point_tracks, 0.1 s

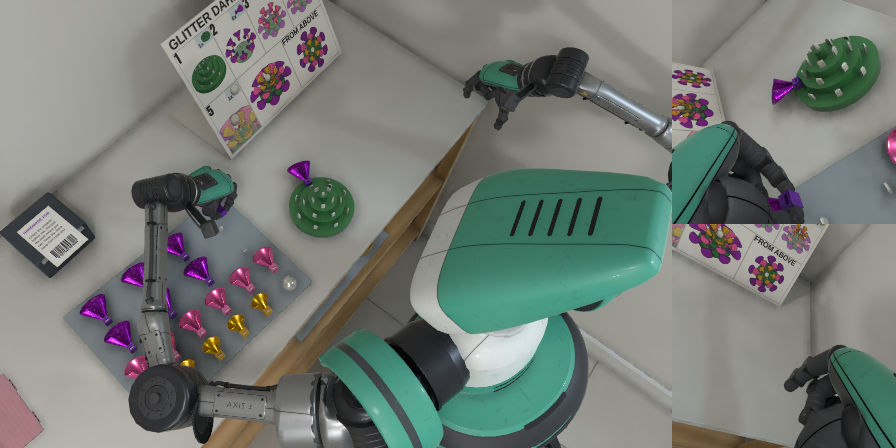R 291 -230 1150, -6 44 89, -59 -74 33, 52, tips 15 1 125, 15 92 126, 6 43 74, -10 40 66, -22 39 59. L -230 -27 1167, -8 44 90, -67 65 -37, 1, tips 15 -35 124, 16 -59 125, 7 -44 72, -10 -40 63, -21 -39 57. Camera 1938, 8 -44 -89
0: (501.3, 65.5, 1.043)
1: (494.1, 119.4, 1.138)
2: (469.9, 95.0, 1.162)
3: (0.015, 0.001, 0.125)
4: (0.015, 0.092, 0.126)
5: (0.006, 0.043, 0.074)
6: (-0.010, 0.040, 0.066)
7: (-0.022, 0.039, 0.059)
10: (214.3, 179.6, 1.059)
11: (216.7, 213.0, 1.163)
12: (224.5, 206.2, 1.171)
13: (0.015, -0.035, 0.124)
14: (0.016, -0.059, 0.125)
15: (0.007, -0.044, 0.072)
16: (-0.010, -0.040, 0.063)
17: (-0.021, -0.039, 0.057)

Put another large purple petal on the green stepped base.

0: (501.4, 65.5, 1.043)
1: (494.1, 119.4, 1.138)
2: (470.0, 95.0, 1.162)
3: (0.015, 0.001, 0.124)
5: (0.006, 0.043, 0.075)
7: (-0.021, 0.039, 0.060)
10: (234.7, 168.3, 1.056)
11: (234.9, 202.5, 1.160)
12: (241.3, 195.6, 1.168)
13: (0.016, -0.047, 0.121)
14: (0.018, -0.048, 0.122)
15: (0.007, -0.044, 0.069)
16: (-0.010, -0.040, 0.060)
17: (-0.020, -0.040, 0.055)
